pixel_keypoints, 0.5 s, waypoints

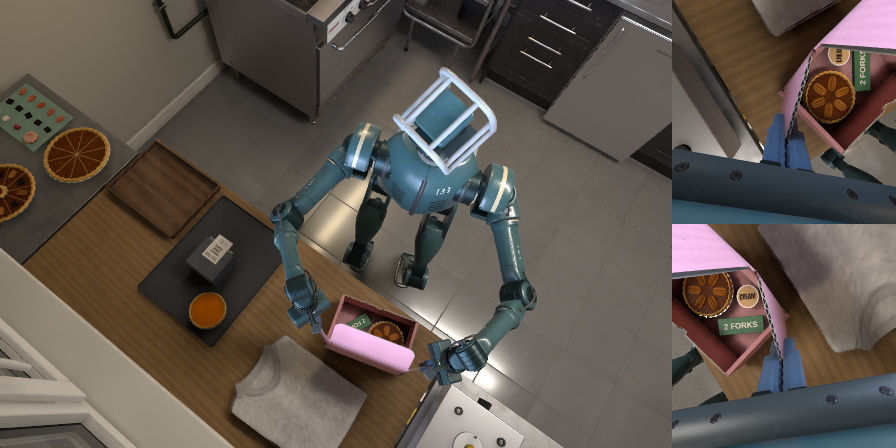R -57 293 1283, 18 62 76, -81 53 -23, 2. L 253 408 1253, -39 41 83, -21 -91 35, 2. Base. Camera 1492, 4 -38 -92

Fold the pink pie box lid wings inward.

R483610507489643502485645505 L605682511582697505584704508 B500500500
